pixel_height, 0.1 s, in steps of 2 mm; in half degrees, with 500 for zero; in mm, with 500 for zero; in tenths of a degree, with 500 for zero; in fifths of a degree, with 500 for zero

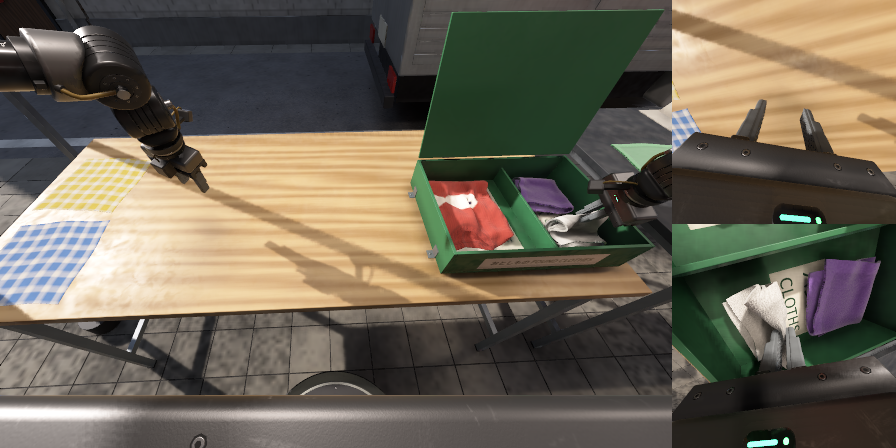R 631 486 405, 7 95 31, -6 -30 95, 8. L -352 424 461, -9 97 20, 91 16 -37, 49. Base. Head 0 52. Camera 1376, 0 79 61, 100 0 0

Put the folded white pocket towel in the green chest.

R584215444499500500497 L193182476 B500500500
